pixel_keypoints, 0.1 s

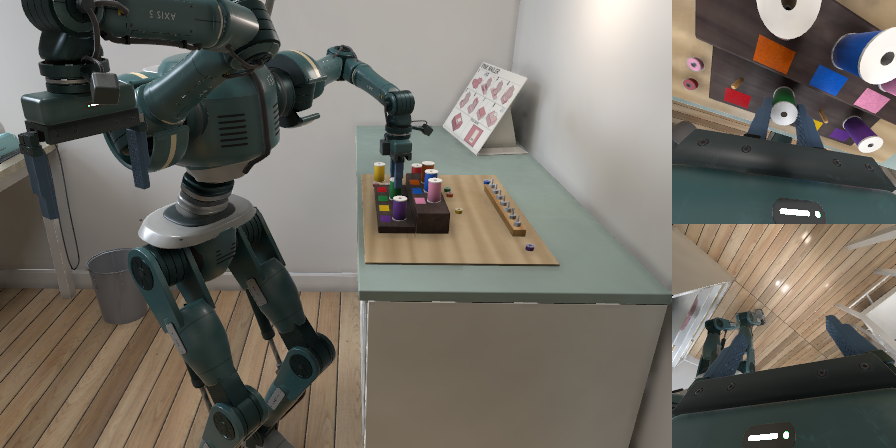R -283 -38 661, 0 92 40, -59 33 -74, 110. L 161 -114 1485, 0 92 40, 15 39 -91, 32. Base. Camera 568, 0 -92 -40

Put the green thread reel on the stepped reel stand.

R244299500 L561370500561439503556431498 B500500500
